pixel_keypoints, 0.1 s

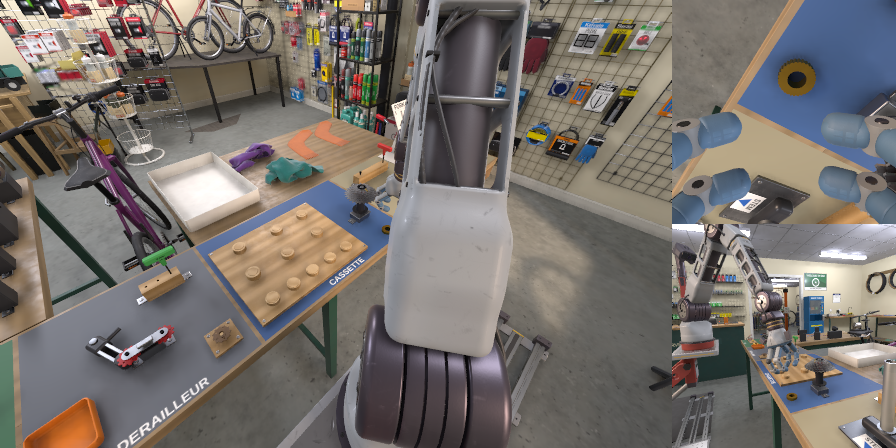R 195 -53 845, 5 54 84, -98 -13 14, 45, tips 18 -32 135, 18 29 130, -18 29 130, -18 -29 130. Base. Camera 631, 0 -74 -67

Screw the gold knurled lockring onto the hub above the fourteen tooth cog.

R562445526568480526546483514t500501496i500500501m500501501r500499501 B500500500
